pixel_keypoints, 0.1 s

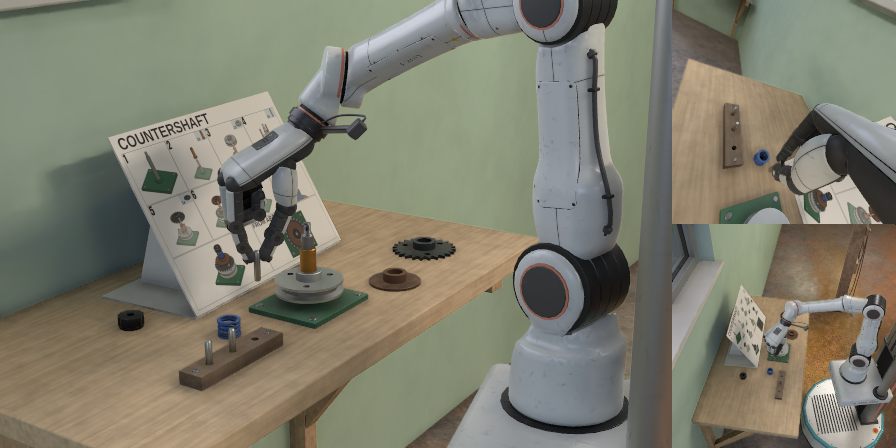R -120 40 1644, -4 96 29, -95 6 -32, 0, tips 21 54 176, 23 79 178, 9 64 89, -14 61 79, -31 59 72. Base. Camera 652, -2 -95 -30

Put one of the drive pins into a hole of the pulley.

R424402532429513531417515530t502516494i503483494m500500500r499501500l501500500 B500500500
